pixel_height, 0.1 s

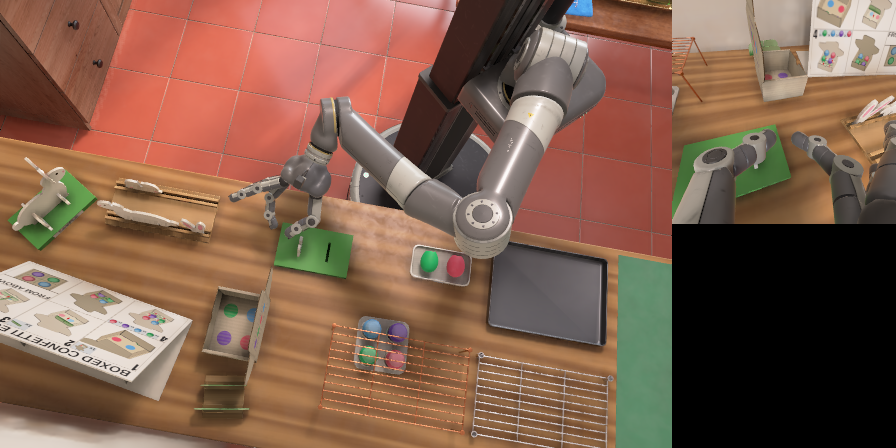R -52 1214 365, -41 58 -70, -87 -3 49, 19, tips 0 -22 175, 30 124 157, 0 20 178, -30 124 157. Base. Camera 1315, 6 96 29, 100 -6 0

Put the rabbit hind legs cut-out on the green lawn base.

R266218107499518500501t500500500i500500500m500500499r500500500 B500500500
